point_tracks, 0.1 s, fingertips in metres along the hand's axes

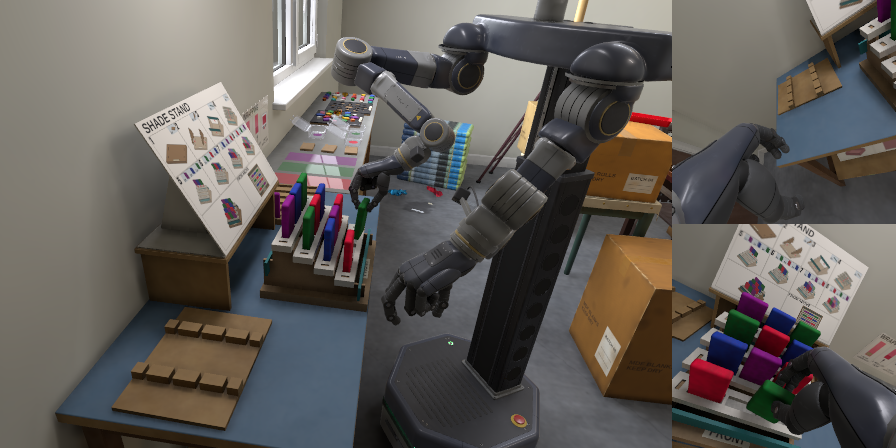R 69 -46 1068, -25 90 35, -93 -32 15, 11, tips 15 33 123, 24 60 125, 6 59 125, -10 43 56, -22 42 51. L 132 145 721, -5 88 47, 98 -5 18, 58, tips 15 -10 124, 24 -84 126, 7 -83 126, -10 -40 66, -21 -39 60. Base. Camera 644, 5 -88 -47
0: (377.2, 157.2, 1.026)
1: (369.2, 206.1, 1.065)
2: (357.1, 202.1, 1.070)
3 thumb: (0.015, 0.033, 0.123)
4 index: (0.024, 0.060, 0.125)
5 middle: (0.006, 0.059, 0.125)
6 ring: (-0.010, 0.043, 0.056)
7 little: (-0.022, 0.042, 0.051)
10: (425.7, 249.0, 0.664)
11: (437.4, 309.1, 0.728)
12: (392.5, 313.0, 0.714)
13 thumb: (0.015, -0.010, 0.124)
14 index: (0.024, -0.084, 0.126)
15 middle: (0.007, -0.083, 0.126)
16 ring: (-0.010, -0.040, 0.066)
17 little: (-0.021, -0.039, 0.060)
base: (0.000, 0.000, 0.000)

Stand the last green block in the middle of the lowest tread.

0: (373.2, 164.0, 1.009)
1: (363.5, 213.0, 1.048)
2: (355.4, 210.7, 1.049)
3 thumb: (0.017, 0.056, 0.115)
4 index: (0.021, 0.048, 0.121)
5 middle: (0.005, 0.047, 0.119)
6 ring: (-0.011, 0.042, 0.056)
10: (425.6, 249.0, 0.665)
11: (437.4, 309.1, 0.728)
12: (392.3, 312.9, 0.714)
13 thumb: (0.015, -0.011, 0.124)
15 middle: (0.007, -0.083, 0.125)
17 little: (-0.021, -0.038, 0.060)
